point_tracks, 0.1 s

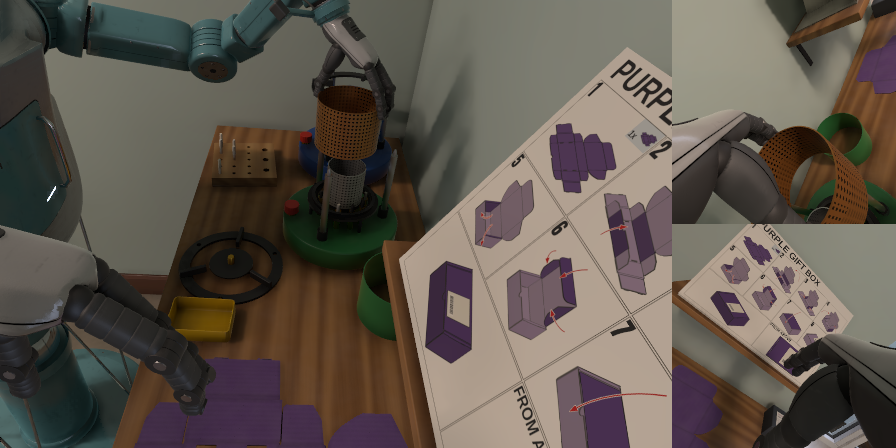R -138 93 285, 20 78 60, 97 -8 -21, 96, tips 15 -12 123, 21 106 124, 4 106 125. L 24 -211 830, -10 77 63, -87 -38 32, 96, tips 16 16 121, 21 -111 121, 4 -110 124. Base. Camera 710, 10 -77 -63
0: (-25.8, 223.0, 0.213)
1: (23.1, 380.5, 0.297)
2: (192.2, 377.7, 0.273)
3: (0.015, -0.012, 0.123)
4: (0.021, 0.106, 0.124)
5: (0.004, 0.106, 0.125)
10: (357.7, 31.5, 0.754)
11: (320.3, 92.3, 0.848)
12: (378.8, 111.9, 0.811)
13: (0.016, 0.016, 0.121)
14: (0.021, -0.111, 0.121)
15: (0.004, -0.110, 0.124)
base: (0.000, 0.000, 0.000)

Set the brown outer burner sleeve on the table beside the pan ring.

0: (-26.4, 223.1, 0.213)
1: (22.8, 380.6, 0.297)
2: (192.0, 377.8, 0.272)
10: (349.7, 40.6, 0.711)
11: (311.9, 103.2, 0.807)
12: (372.1, 125.2, 0.767)
13: (0.014, -0.003, 0.124)
14: (0.021, -0.096, 0.125)
15: (0.004, -0.096, 0.126)
